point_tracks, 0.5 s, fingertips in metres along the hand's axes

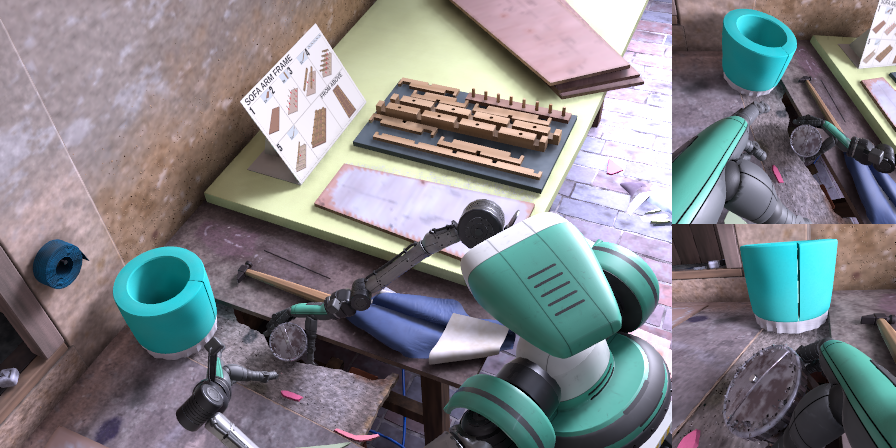R -114 290 1738, -41 89 19, -83 -46 32, 96, tips 10 -15 121, 21 107 124, 4 109 125, -13 109 121, -28 105 102. L -158 281 1422, 72 3 69, 68 19 -71, 96, tips 14 3 124, 26 -140 100, 4 -152 103, -13 -91 121, -28 -93 108. Base. Camera 1445, -12 -69 -71
0: (308.1, 300.1, 1.715)
1: (307.5, 355.7, 1.720)
2: (268.6, 331.2, 1.757)
3 thumb: (0.010, -0.015, 0.121)
4 index: (0.021, 0.107, 0.124)
5 middle: (0.004, 0.109, 0.125)
6 ring: (-0.013, 0.109, 0.121)
7 little: (-0.028, 0.105, 0.102)
10: (203.3, 372.4, 1.339)
11: (272.8, 375.5, 1.381)
12: (237.6, 356.1, 1.463)
13 thumb: (0.014, 0.003, 0.124)
14 index: (0.026, -0.140, 0.100)
15 middle: (0.004, -0.152, 0.103)
16 ring: (-0.013, -0.091, 0.121)
17 little: (-0.028, -0.093, 0.108)
base: (0.000, 0.000, 0.000)

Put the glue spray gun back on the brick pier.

0: (308.1, 300.2, 1.715)
1: (302.0, 352.3, 1.725)
2: (273.9, 334.6, 1.752)
3 thumb: (0.014, 0.003, 0.125)
4 index: (0.025, 0.079, 0.130)
5 middle: (0.004, 0.075, 0.125)
6 ring: (-0.016, 0.077, 0.124)
7 little: (-0.032, 0.074, 0.113)
10: (203.2, 372.5, 1.339)
11: (272.7, 375.5, 1.381)
12: (237.6, 356.2, 1.464)
14 index: (0.026, -0.141, 0.100)
17 little: (-0.028, -0.092, 0.108)
